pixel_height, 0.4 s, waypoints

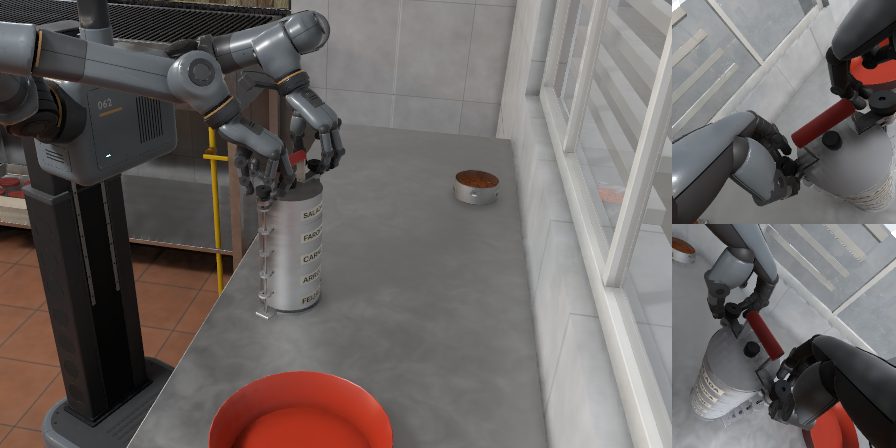R -109 495 1040, 0 100 0, 99 0 -14, 30, tips 16 23 124, 26 69 124, 6 69 124, -13 42 57. L -26 495 1162, 0 100 0, -84 0 54, 31, tips 17 -23 123, 26 -70 124, 6 -71 124, -14 -43 57. Base. Camera 764, 2 47 88, 100 -3 0

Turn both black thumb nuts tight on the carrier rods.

R263187269501465500501t501500500i500502501m500501501r500498509 L313162270500425500501t500500500i500499500m500500500r500502509 B500500500
